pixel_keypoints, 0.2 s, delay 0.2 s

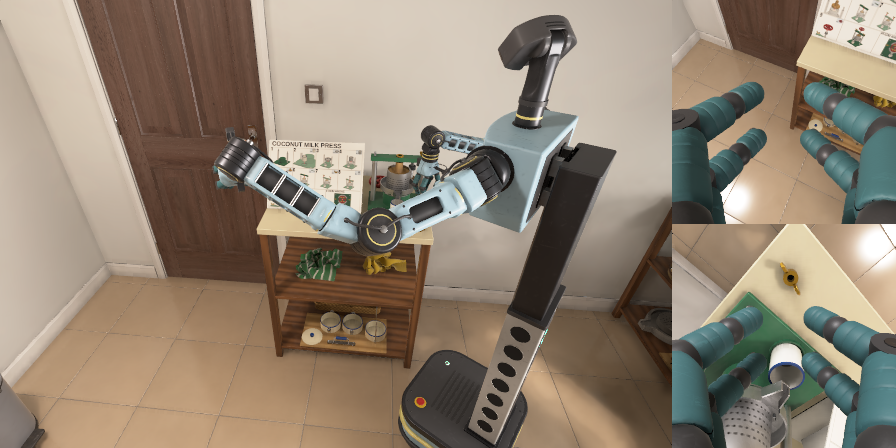R 345 -126 1490, 1 83 56, -78 36 -51, 26, tips 18 -21 131, 19 21 131, -19 21 131, -19 -21 131. L -243 -117 954, -25 3 97, 95 -19 25, 25, tips 19 20 131, 19 -21 131, -19 -21 131, -19 20 131. Base. Camera 907, 0 -83 -56

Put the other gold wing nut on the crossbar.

R593408500591447498586452502i500499500m500500500r500499500 L405413497411424497396427499t500500500i500500499m500499500r500500500 B484444597
